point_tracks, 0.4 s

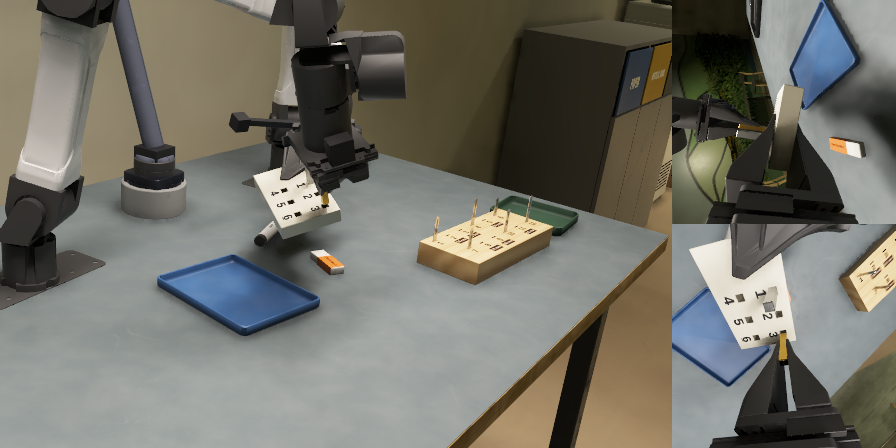R -16 -48 1014, 10 79 60, 93 -30 23, 7. L -66 -58 1096, -11 67 -74, 8 75 66, 20. Camera 459, 10 -93 -35
0: (310.6, 99.6, 0.941)
1: (312.1, 187.4, 1.011)
2: (332.1, 181.3, 1.017)
10: (298.3, 128.6, 1.185)
11: (287.6, 191.4, 1.109)
12: (284.2, 168.5, 1.083)

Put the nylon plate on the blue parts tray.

0: (308.8, 98.1, 0.938)
1: (312.4, 184.7, 1.009)
2: (327.2, 180.1, 1.014)
10: (298.3, 128.6, 1.185)
11: (287.2, 188.5, 1.106)
12: (284.6, 171.4, 1.086)
